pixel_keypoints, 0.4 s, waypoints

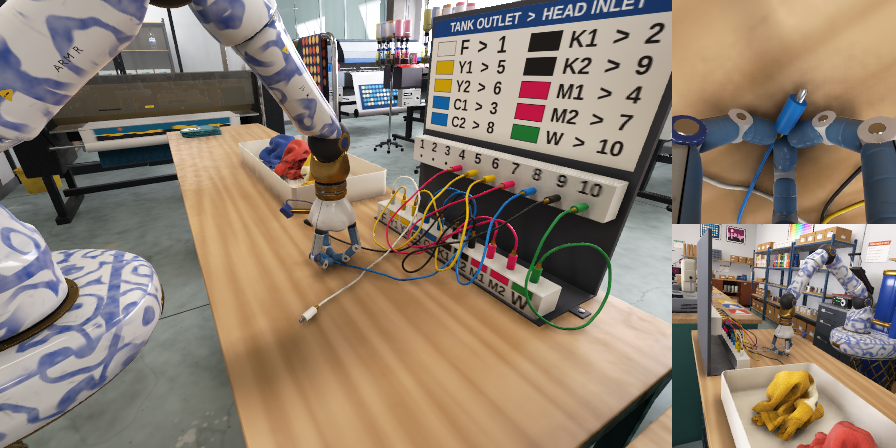R -5 80 684, 3 90 44, 61 -36 70, 5, tips 0 -15 132, 10 6 130, -3 3 131. Base. Camera 1190, -3 -90 -44

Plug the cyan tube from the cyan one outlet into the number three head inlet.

R497429461498515473504510463t500504498i497497498m504496497 B500500500
